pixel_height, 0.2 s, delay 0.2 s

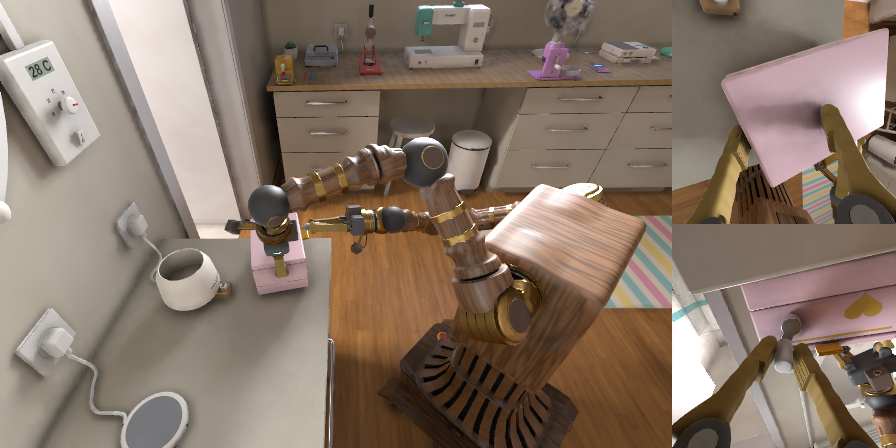R -67 580 664, -98 -7 -17, 18 -43 -88, 16. L -141 555 544, -8 93 36, -18 -37 91, 77. Camera 654, -1 65 76, 100 2 0

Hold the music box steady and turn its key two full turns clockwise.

R313227057416500483484 L279255087497500498492
